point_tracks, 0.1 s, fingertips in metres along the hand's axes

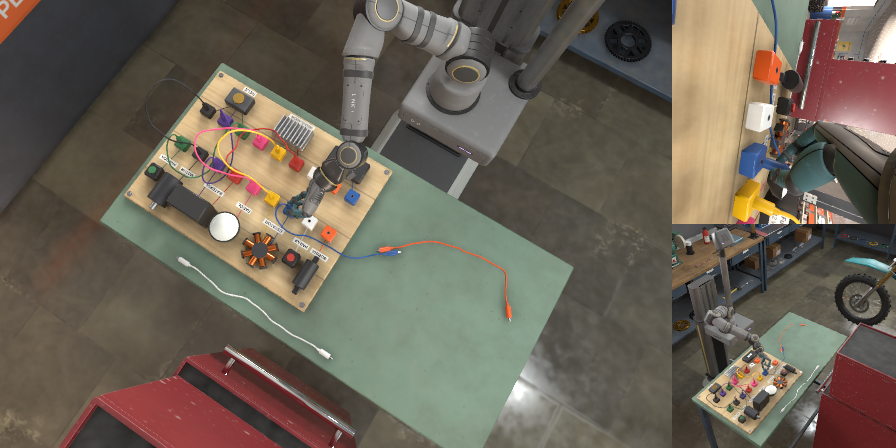R -115 -44 1156, -76 6 65, -17 95 -28, 0, tips 12 32 103, 13 51 105, 5 38 53. Base. Camera 1159, 0 -24 -97
0: (324.8, 201.2, 1.078)
1: (290.2, 201.7, 1.158)
2: (288.6, 209.1, 1.153)
3 thumb: (0.012, 0.032, 0.103)
4 index: (0.013, 0.051, 0.105)
5 middle: (0.005, 0.038, 0.053)
base: (0.000, 0.000, 0.000)

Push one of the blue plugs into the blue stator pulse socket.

0: (324.4, 194.4, 1.088)
1: (289.1, 201.8, 1.165)
2: (289.1, 209.3, 1.160)
3 thumb: (0.019, 0.057, 0.091)
4 index: (0.019, 0.024, 0.091)
